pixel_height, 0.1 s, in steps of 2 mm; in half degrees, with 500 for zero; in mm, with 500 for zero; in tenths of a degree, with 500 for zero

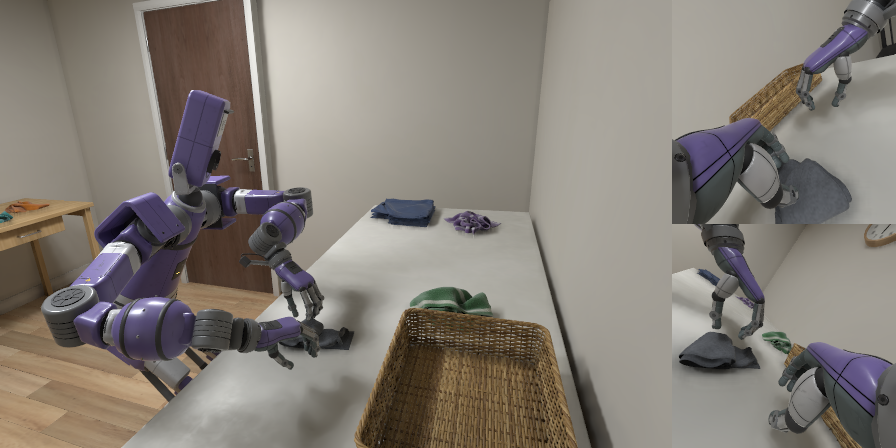R -108 540 770, 35 91 22, 77 -41 48, 36, tips 15 21 125, 21 72 125, 4 73 125, -13 73 121. L -112 532 937, 12 99 -9, -78 15 61, 35, tips 15 -22 125, 21 -72 125, 4 -72 125, -13 -72 122. Base. Camera 1393, -1 30 95, 100 5 0

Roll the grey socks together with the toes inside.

R298354426500500500501t500500500r500500500 L296314428497501497505t500502500i500498500m500498500r500498500 B500500500
